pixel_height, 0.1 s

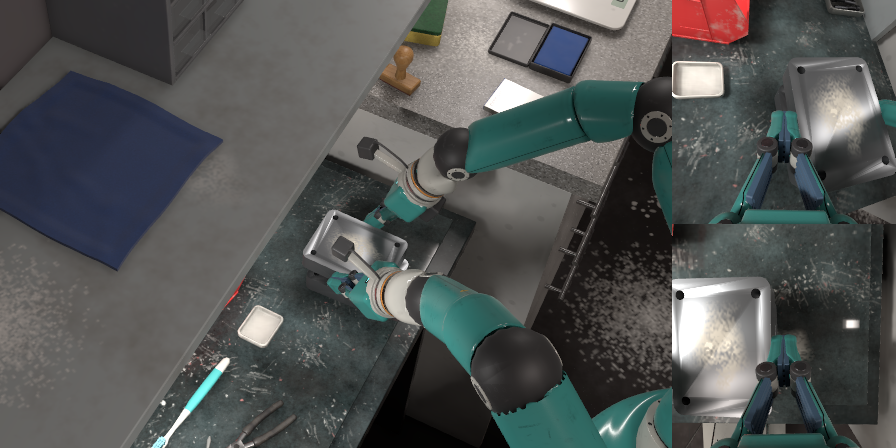R 144 1343 1048, -41 89 18, 42 1 91, 0. L 91 1350 935, -47 68 56, 59 -23 77, 0. Camera 1418, 5 79 61, 100 -6 0

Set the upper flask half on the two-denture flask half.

R373232062498497500500 L346282061502502499500
